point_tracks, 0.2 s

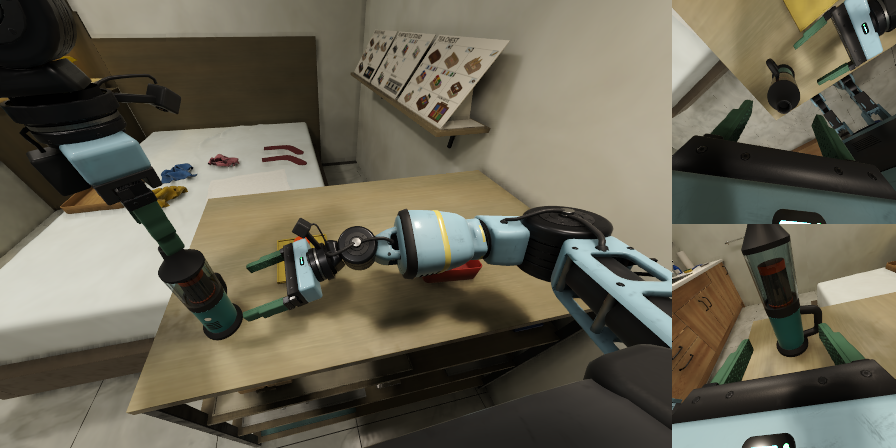R -154 120 417, -93 36 2, -23 -65 73, 92. L -235 4 291, 0 75 66, 78 41 -47, 84. Base. Camera 468, 0 -74 -67
0: (312.5, 264.9, 0.415)
1: (251.2, 316.3, 0.376)
2: (253.3, 264.1, 0.457)
10: (86.2, 132.3, 0.212)
11: (171.9, 244.4, 0.267)
12: (139.2, 210.9, 0.315)
base: (0.000, 0.000, 0.000)

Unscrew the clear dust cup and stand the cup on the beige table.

0: (311.8, 266.1, 0.415)
1: (250.1, 317.0, 0.377)
2: (252.8, 264.8, 0.458)
10: (86.2, 132.3, 0.212)
11: (172.0, 244.4, 0.267)
12: (139.1, 211.0, 0.315)
